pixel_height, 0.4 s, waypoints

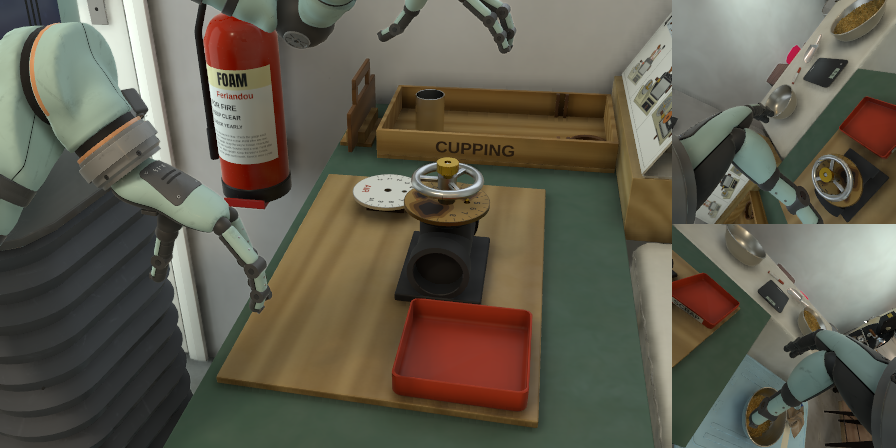R -125 363 526, 0 100 0, 93 0 -38, 81, tips 13 -10 103, 18 89 104, 3 90 105. L 107 274 837, 0 100 0, -93 0 38, 81, tips 11 30 89, 18 -110 91, 3 -110 91. Base. Camera 599, -2 51 86, 100 5 0

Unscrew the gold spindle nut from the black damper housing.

R207281236 L442056317500514500500t502488510i500520514m500518513
